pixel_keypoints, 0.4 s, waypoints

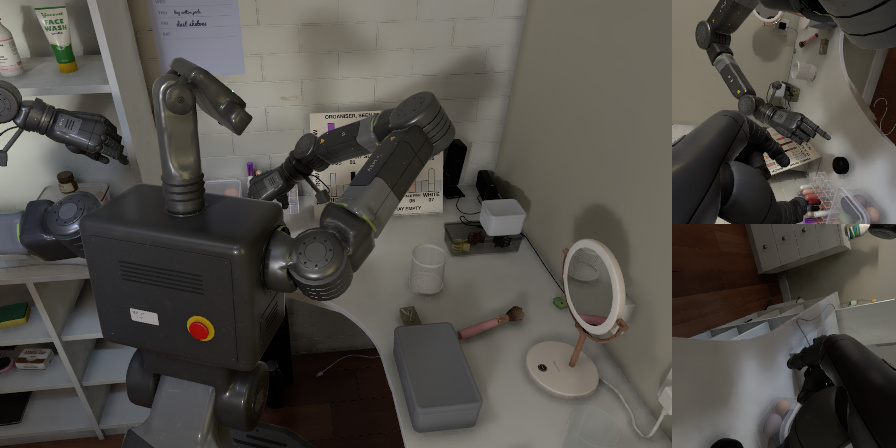R -181 -29 1289, -24 46 85, -87 29 -40, 70, tips 15 -12 123, 15 102 125, 6 44 74, -10 40 66, -21 39 59. L -465 -134 1077, 26 34 91, -95 -8 30, 20, tips 15 -22 125, 16 -71 126, 6 -43 74, -10 -40 66, -21 -39 59. Base. Camera 862, -1 -82 -58

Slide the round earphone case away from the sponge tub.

done
